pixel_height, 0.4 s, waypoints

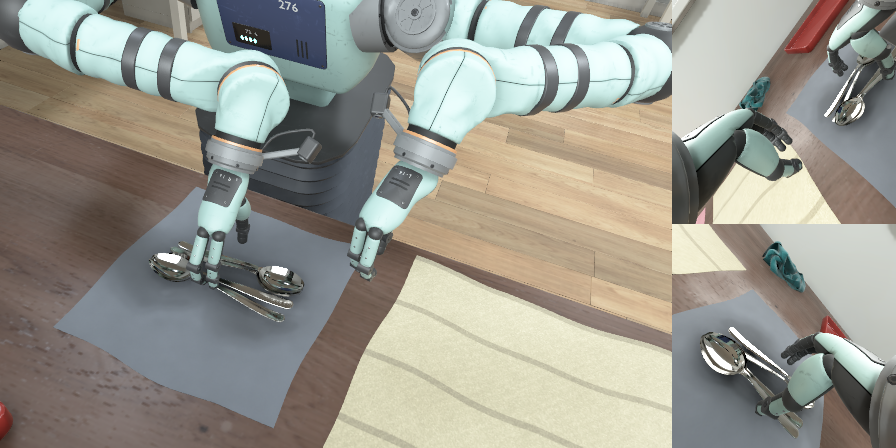R -91 478 418, 0 100 0, -37 0 -93, 66, tips 12 0 104, 18 78 106, 3 78 105. L 80 418 381, 1 100 0, 53 -1 85, 22, tips 13 -22 104, 18 -57 105, 3 -57 105. Base. Camera 519, 7 70 71, 100 -9 0

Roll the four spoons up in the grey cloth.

R227266024500500500500t500500500i500500500m500500500 L371255101
